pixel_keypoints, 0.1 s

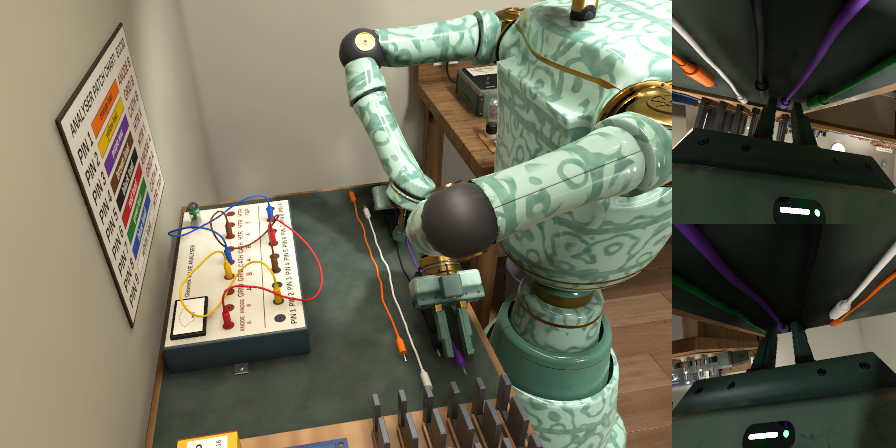R 128 -53 1272, -7 6 100, -99 14 -7, 21. L 195 200 896, 15 94 -29, 99 -12 9, 21. Base. Camera 699, -6 -82 -56

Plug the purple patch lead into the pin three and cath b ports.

R565456502564464502546467502 L605580503632686503608691503 B500500500
